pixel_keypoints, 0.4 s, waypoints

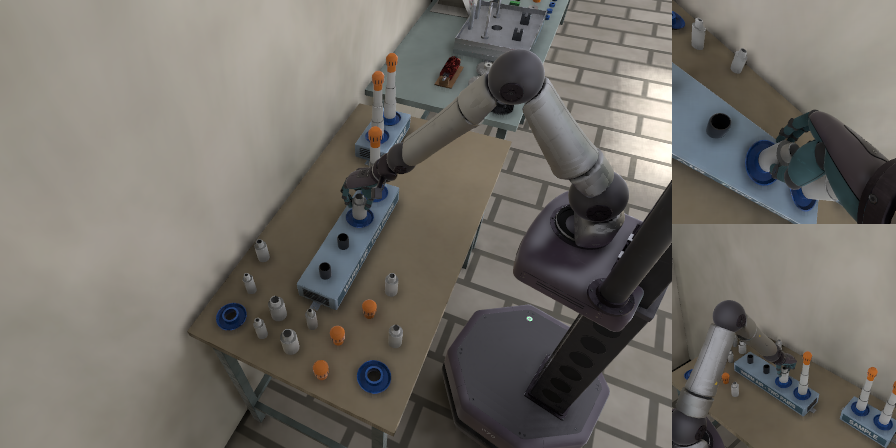R 64 -58 1354, 5 61 79, -91 -29 28, 32, tips 16 21 124, 25 67 125, 5 70 125, -10 43 56, -22 42 51. Base. Camera 1884, -6 -64 -77

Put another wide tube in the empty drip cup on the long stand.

R521420491533469490510459494t499486500i500517500m501515500r500499504l500499503
